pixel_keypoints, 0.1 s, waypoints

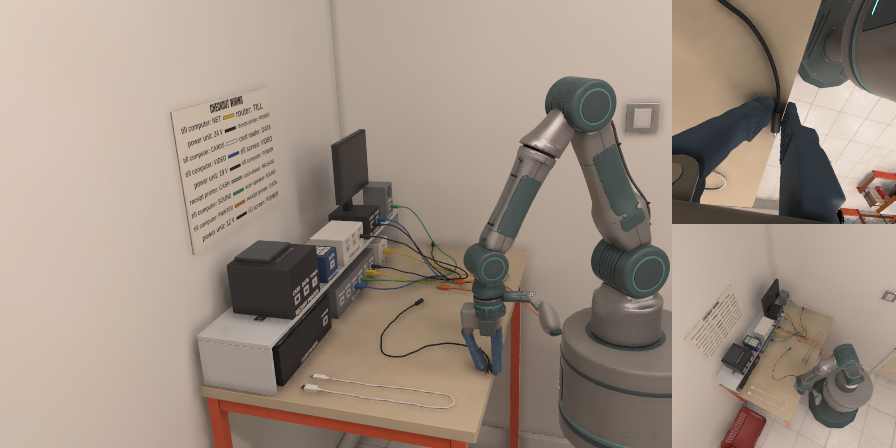R 350 318 1408, 14 95 29, 92 -1 -39, 15. Base. Camera 1594, -8 -95 -31

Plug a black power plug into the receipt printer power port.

R652639502647710502663712502 B500501500
